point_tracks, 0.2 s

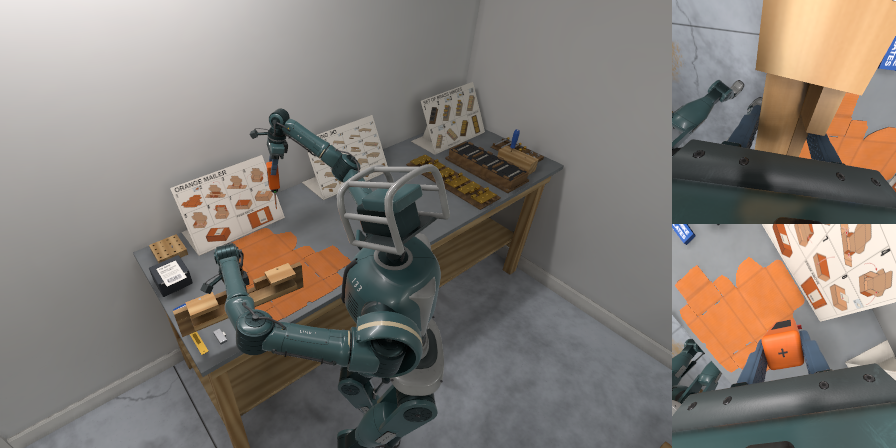R -246 -215 1725, -20 79 58, -27 -61 75, 42. L -308 252 1405, 2 78 63, -49 -54 68, 58. Base. Camera 1278, -2 -77 -64
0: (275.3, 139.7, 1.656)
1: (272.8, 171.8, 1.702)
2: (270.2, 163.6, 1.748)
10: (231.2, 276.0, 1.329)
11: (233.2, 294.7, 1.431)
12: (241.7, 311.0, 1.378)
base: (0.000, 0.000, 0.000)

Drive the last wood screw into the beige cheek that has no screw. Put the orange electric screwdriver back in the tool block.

0: (275.4, 139.4, 1.655)
1: (272.7, 170.8, 1.704)
2: (270.6, 163.9, 1.743)
10: (231.1, 275.5, 1.327)
11: (235.4, 298.2, 1.416)
12: (239.5, 306.2, 1.390)
base: (0.007, 0.001, 0.009)
